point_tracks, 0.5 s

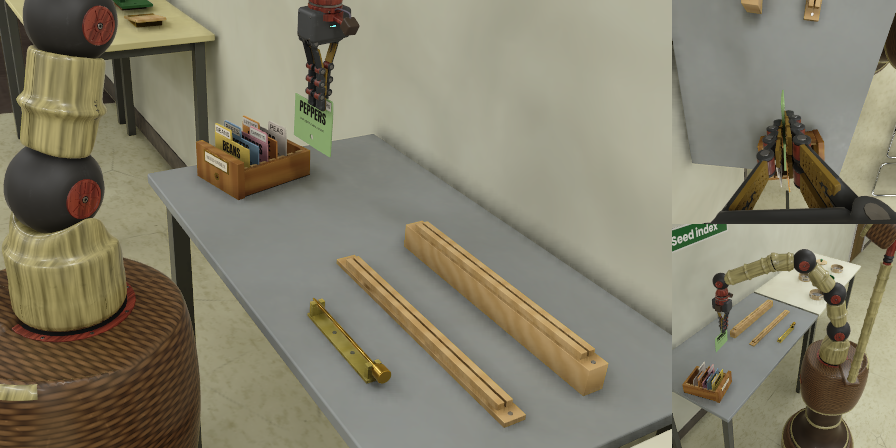R -30 -245 1552, -6 86 51, -79 27 -55, 2. Base. Camera 775, 4 -88 -48
0: (322.5, 37.2, 1.491)
1: (324.0, 96.3, 1.559)
2: (314.8, 98.4, 1.546)
base: (0.000, 0.000, 0.000)

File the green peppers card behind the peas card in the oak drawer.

0: (300.4, 13.0, 1.582)
1: (301.2, 69.4, 1.651)
2: (293.6, 71.2, 1.639)
